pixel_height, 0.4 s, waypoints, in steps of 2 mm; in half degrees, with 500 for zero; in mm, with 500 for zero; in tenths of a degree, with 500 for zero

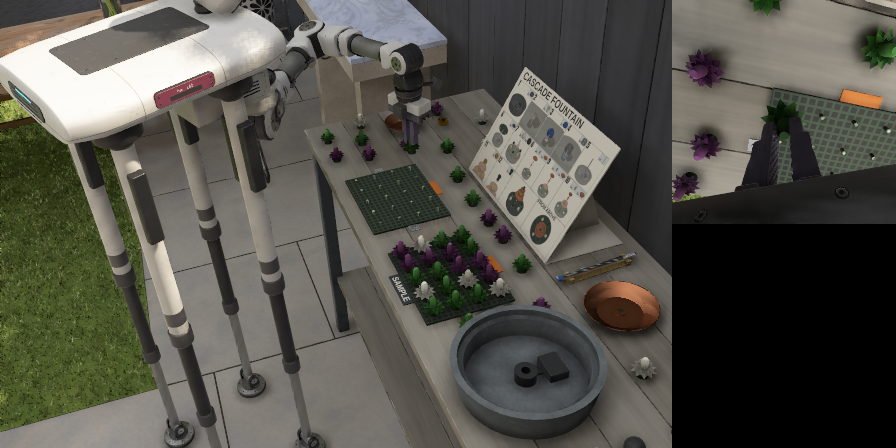R 91 1041 1726, 0 100 0, 65 -1 -76, 12. Base. Camera 1959, -6 60 80, 99 10 0

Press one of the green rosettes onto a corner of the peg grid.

R408149445499503500488
